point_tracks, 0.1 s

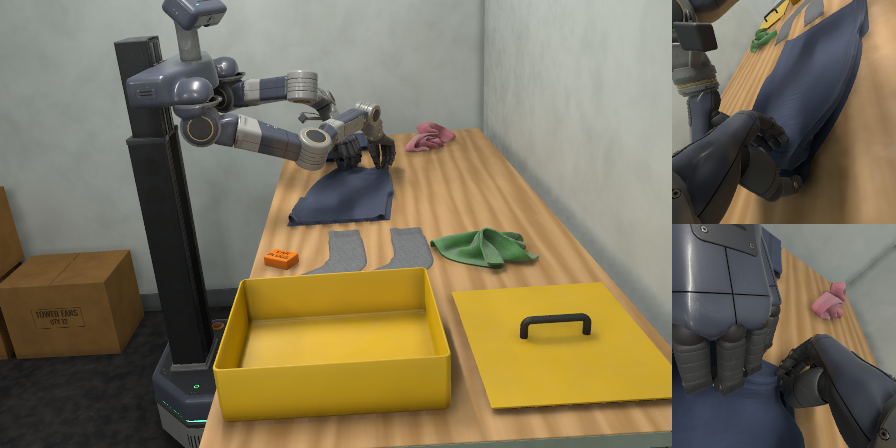R 140 -193 2080, 8 92 38, 39 -38 84, 0, tips 16 51 119, 21 60 126, 3 57 125, -13 51 122, -28 54 109. L 26 -201 2100, 13 95 29, -47 -20 86, 49, tips 15 -15 124, 21 -79 125, 4 -79 125, -12 -79 122, -28 -82 110. Base. Camera 639, -8 -92 -38
0: (374.9, 130.4, 2.035)
1: (375.8, 166.3, 2.072)
2: (377.8, 164.6, 2.088)
3: (0.016, 0.051, 0.119)
4: (0.021, 0.060, 0.126)
5: (0.003, 0.057, 0.125)
6: (-0.013, 0.051, 0.122)
7: (-0.028, 0.054, 0.109)
10: (337.9, 128.7, 2.065)
11: (337.7, 162.6, 2.130)
12: (347.6, 165.0, 2.071)
13: (0.015, -0.015, 0.124)
14: (0.021, -0.079, 0.125)
15: (0.004, -0.079, 0.125)
16: (-0.012, -0.079, 0.122)
17: (-0.028, -0.082, 0.110)
base: (0.000, 0.000, 0.000)

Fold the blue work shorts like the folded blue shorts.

0: (375.0, 130.4, 2.035)
1: (375.8, 166.4, 2.071)
2: (377.8, 164.6, 2.088)
3: (0.021, 0.076, 0.102)
4: (0.020, 0.034, 0.114)
5: (0.005, 0.045, 0.119)
6: (-0.013, 0.052, 0.121)
7: (-0.028, 0.053, 0.109)
10: (338.1, 128.6, 2.066)
11: (337.7, 162.6, 2.131)
12: (347.7, 164.9, 2.070)
13: (0.015, -0.014, 0.124)
17: (-0.028, -0.082, 0.109)
